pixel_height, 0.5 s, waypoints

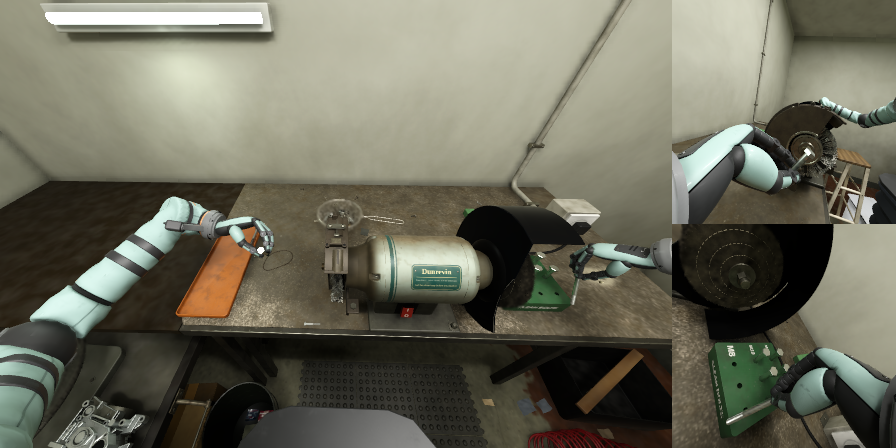R 548 424 288, 1 100 3, -49 -2 87, 0, tips 12 35 103, 17 41 104, 3 50 107. L -158 374 316, 63 47 -62, -77 27 -58, 3, tips 14 -31 105, 19 -47 105, 4 -47 105. Base. Head 2 40. Camera 551, 0 68 73, 100 0 0

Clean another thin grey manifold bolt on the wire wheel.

R581274127t502510496i500495498m501493497 L260236208455467482497t501488496i498509496m500504498 B500500500
